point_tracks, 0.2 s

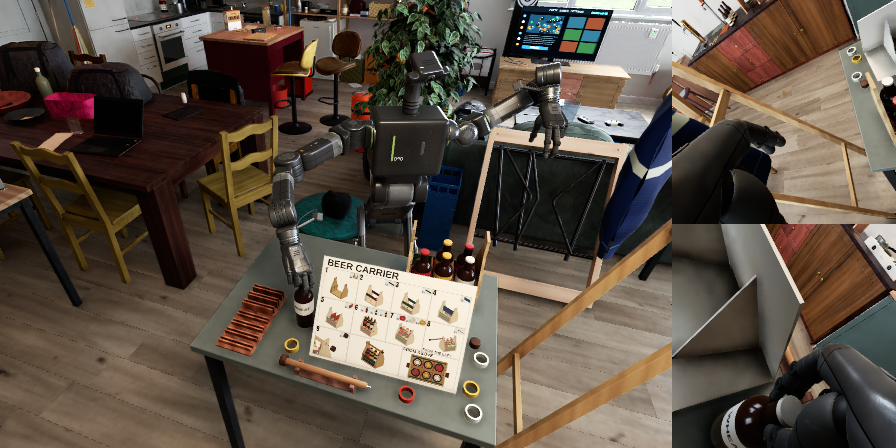R -96 181 1168, -2 81 59, 44 54 -72, 19, tips 15 27 124, 24 60 125, 6 62 125, -10 40 62, -21 40 56. L 661 -251 1273, -1 81 59, -6 -58 81, 96, tips 15 12 123, 24 -105 124, 6 -106 125, -10 -40 66, -21 -39 60. Base. Camera 993, 1 -81 -59
0: (301.3, 253.1, 1.097)
1: (300.2, 279.6, 1.182)
2: (305.2, 288.1, 1.154)
3: (0.015, 0.027, 0.124)
4: (0.024, 0.060, 0.125)
5: (0.006, 0.062, 0.125)
6: (-0.010, 0.040, 0.062)
7: (-0.021, 0.040, 0.056)
10: (551.3, 109.3, 1.202)
11: (530.7, 138.2, 1.320)
12: (547.9, 153.4, 1.226)
13: (0.015, 0.012, 0.123)
14: (0.024, -0.105, 0.124)
15: (0.006, -0.106, 0.125)
16: (-0.010, -0.040, 0.066)
17: (-0.021, -0.039, 0.060)
base: (0.000, 0.000, 0.000)

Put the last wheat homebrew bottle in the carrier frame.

0: (300.9, 249.3, 1.089)
1: (300.9, 277.8, 1.169)
2: (303.9, 283.1, 1.151)
3: (0.016, 0.041, 0.121)
4: (0.023, 0.052, 0.123)
5: (0.006, 0.053, 0.123)
6: (-0.010, 0.040, 0.059)
7: (-0.020, 0.041, 0.055)
10: (551.2, 109.3, 1.202)
11: (530.6, 138.2, 1.319)
12: (547.8, 153.5, 1.225)
14: (0.023, -0.106, 0.124)
16: (-0.010, -0.041, 0.066)
17: (-0.021, -0.039, 0.059)
